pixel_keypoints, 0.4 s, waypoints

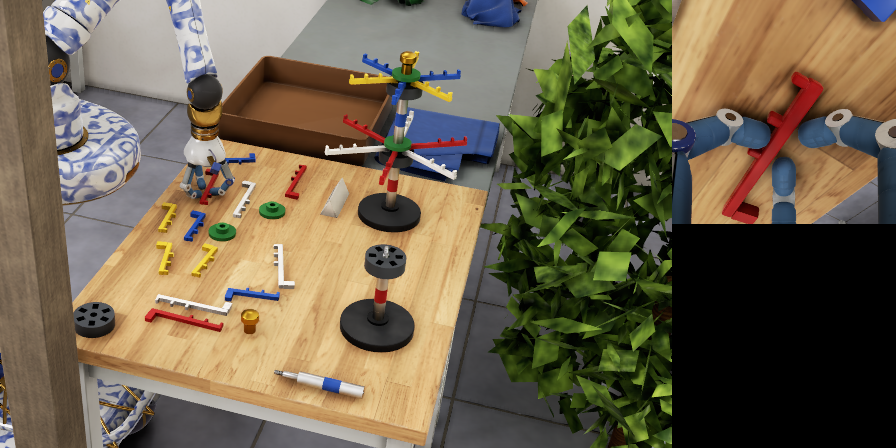R -296 -69 2136, -8 84 54, -99 -14 8, 24, tips 0 -20 132, 17 10 133, -18 10 132. Base. Camera 1132, 7 -83 -55

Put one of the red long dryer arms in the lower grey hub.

R369383500376455500362452500t500506500i494497500m506497500 B500500500
